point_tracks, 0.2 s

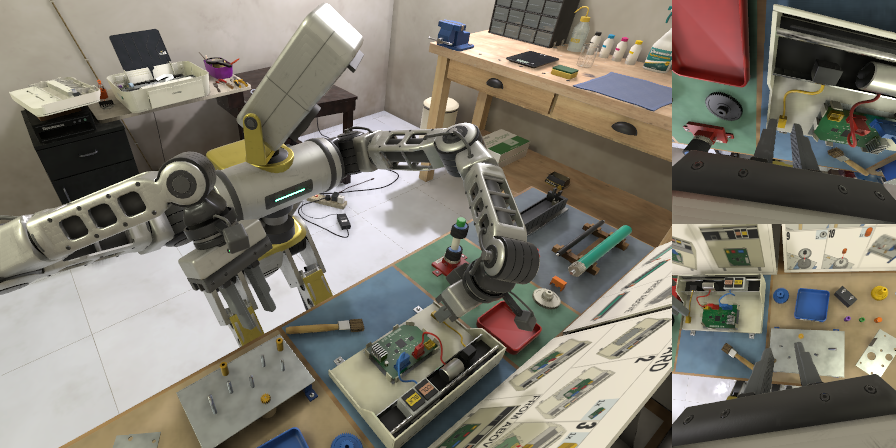R -113 125 589, 36 88 32, -62 48 -62, 30. L 207 164 769, -23 53 81, -82 34 -45, 21. Base. Camera 1503, 1 -78 -62
0: (218.4, 238.0, 0.550)
1: (268.7, 300.1, 0.605)
2: (243.1, 321.4, 0.574)
10: (478.8, 284.5, 0.671)
11: (438.2, 315.9, 0.760)
12: (453.5, 306.3, 0.778)
base: (0.000, 0.000, 0.000)

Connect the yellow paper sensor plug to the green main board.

0: (218.6, 237.9, 0.550)
1: (268.8, 300.0, 0.605)
2: (243.2, 321.4, 0.574)
10: (477.6, 286.6, 0.678)
11: (437.2, 317.9, 0.766)
12: (452.0, 308.0, 0.785)
